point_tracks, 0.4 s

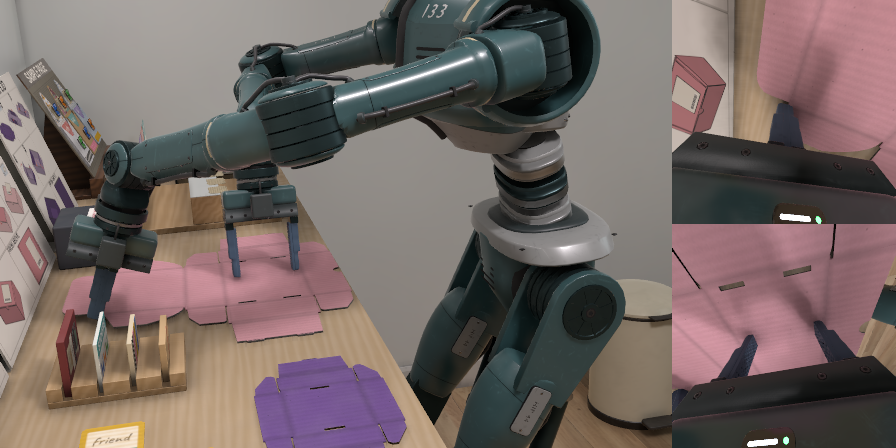R -109 64 1261, 9 99 9, 98 -11 19, 80. L -330 117 1118, -29 93 21, 93 23 28, 0. Base. Camera 451, -5 -95 -30
0: (256.7, 187.6, 1.249)
1: (232.5, 268.3, 1.251)
2: (296.4, 260.6, 1.270)
10: (116.2, 226.7, 1.093)
11: (102.9, 309.3, 1.121)
12: (88.1, 306.4, 1.115)
base: (0.000, 0.000, 0.000)

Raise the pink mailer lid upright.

0: (258.2, 195.7, 1.253)
1: (233.8, 276.2, 1.254)
2: (297.3, 268.5, 1.274)
10: (117.3, 197.5, 1.086)
11: (104.3, 281.0, 1.115)
12: (89.5, 278.0, 1.110)
